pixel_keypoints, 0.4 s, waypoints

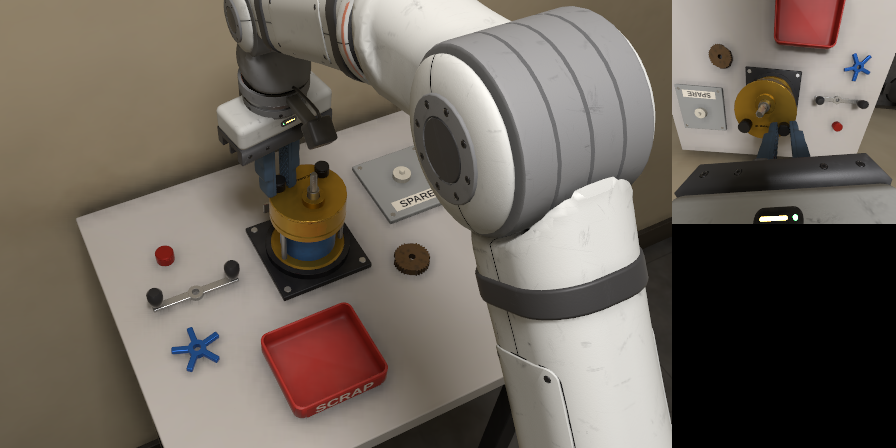R -65 -49 876, -3 63 77, -80 45 -40, 16. Camera 763, 3 -64 -77

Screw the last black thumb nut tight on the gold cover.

R438311500461420502423448496
